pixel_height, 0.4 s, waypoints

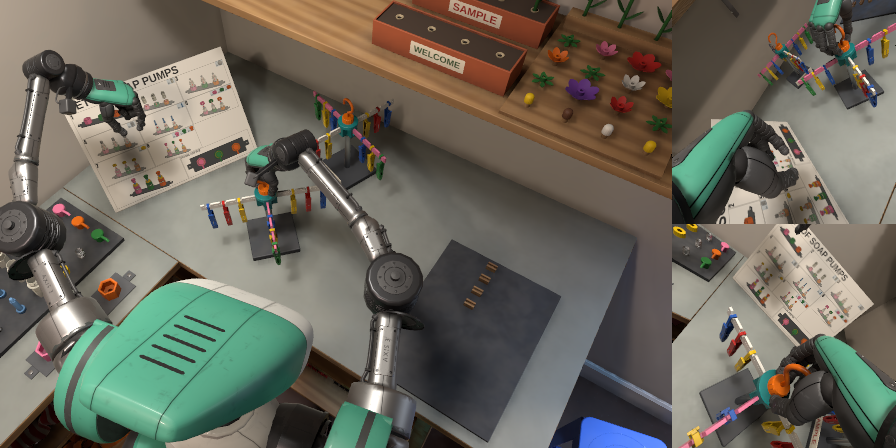R -166 976 796, 0 100 0, -72 0 70, 23, tips 14 26 124, 21 66 126, 4 63 125, -13 60 122, -28 63 110. L -464 890 895, 1 100 0, -91 1 -42, 9, tips 15 -30 124, 15 -65 126, 7 -43 74, -10 -41 66, -22 -39 60. Base. Camera 1181, 0 82 58, 100 0 0

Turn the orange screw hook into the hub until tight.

R263186206501577500483t503519496i499488497m501497498r500498500l500497500 L130127291500500500500t500500500i500501500m500500500r500500499l500500500 B500500500
